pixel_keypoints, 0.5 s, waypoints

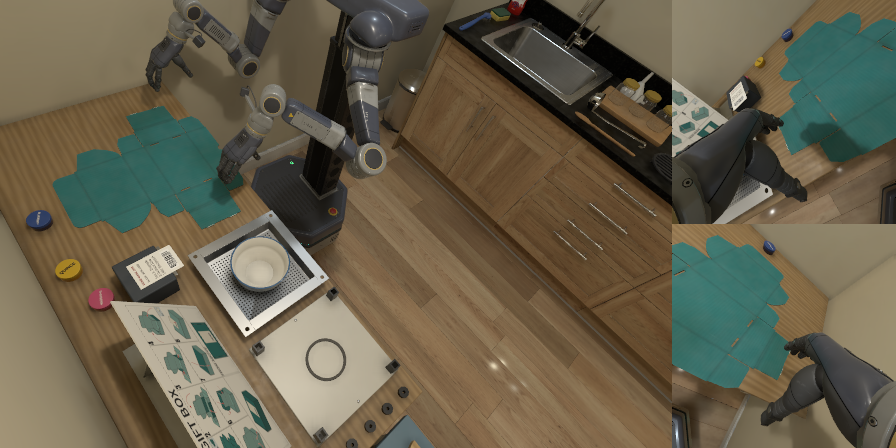R -532 -468 1259, -10 47 88, -79 49 -36, 96, tips 15 -12 123, 21 106 124, 4 106 125, -13 107 122, -28 104 102. L -280 -171 1126, -10 48 87, 79 -49 36, 96, tips 15 12 123, 21 -106 124, 4 -106 125, -13 -107 122, -28 -104 102. Base. Camera 1814, 21 -54 -82

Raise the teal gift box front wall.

R327238500354276500321295500 L399371500 B539480525
